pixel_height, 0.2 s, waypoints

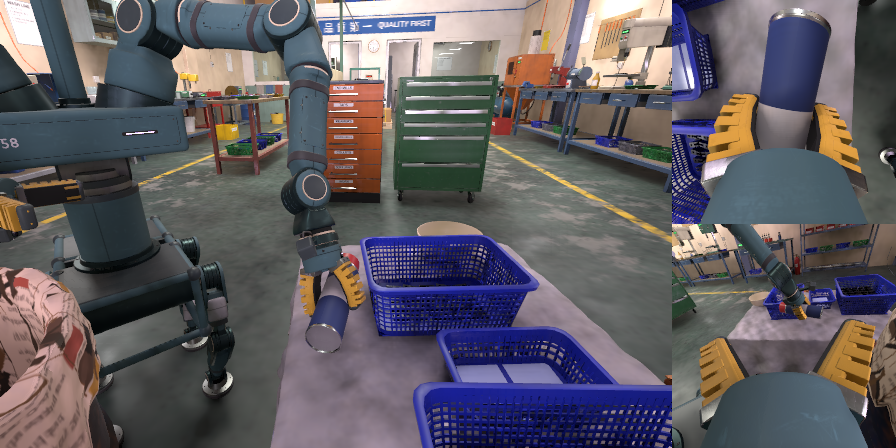R -405 149 466, 98 7 19, 19 -1 -98, 87. L -7 337 466, 24 87 -42, -91 35 20, 51. Camera 434, -1 38 93, 100 1 0

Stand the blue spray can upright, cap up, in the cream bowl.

R060201284 L336279132514509489490
